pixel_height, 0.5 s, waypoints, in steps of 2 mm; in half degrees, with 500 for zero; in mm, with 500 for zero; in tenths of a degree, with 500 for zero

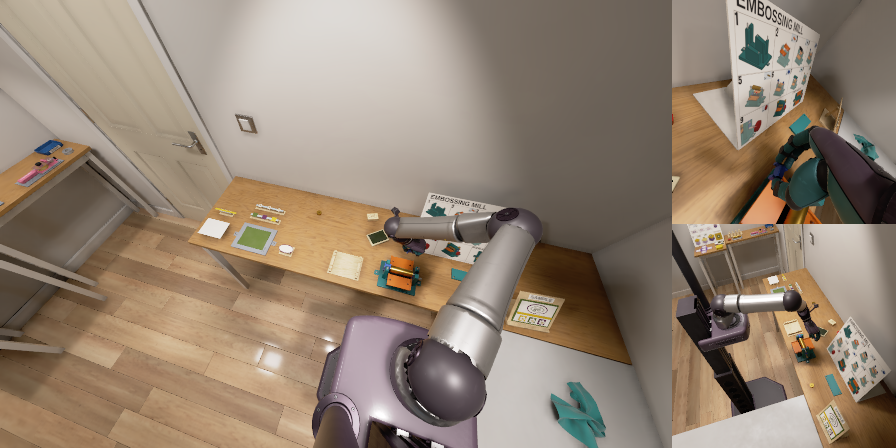R 322 886 456, 0 100 0, 100 -1 3, 20, tips 15 29 124, 24 64 125, 6 65 125, -10 43 56, -22 41 51. Base. Camera 1823, 0 83 55, 100 0 0

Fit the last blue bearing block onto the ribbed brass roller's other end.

R421265483500533500486t501514496i499492497m500493497r501500500l501500501 B500500500
